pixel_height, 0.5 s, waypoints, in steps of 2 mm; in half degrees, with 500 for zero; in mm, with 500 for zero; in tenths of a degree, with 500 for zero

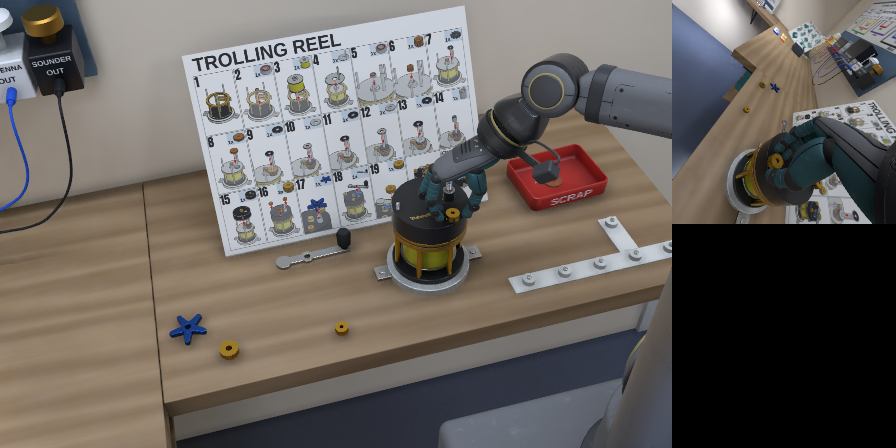R 114 694 714, 1 100 0, -100 1 9, 22, tips 12 22 105, 20 57 106, 6 57 105. Base. Camera 1658, -4 70 71, 100 6 0

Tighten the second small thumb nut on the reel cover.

R451210481499385501478t500507500i500493500m500493500 B500500500
